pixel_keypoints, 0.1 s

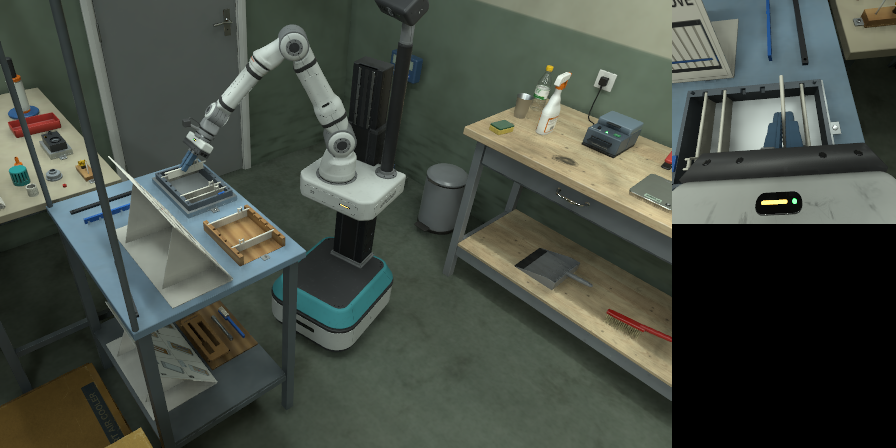R -547 -203 1851, -56 83 8, -65 -50 57, 5. Base. Camera 1071, 7 -79 -60

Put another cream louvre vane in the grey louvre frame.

R366374500349417501346414498
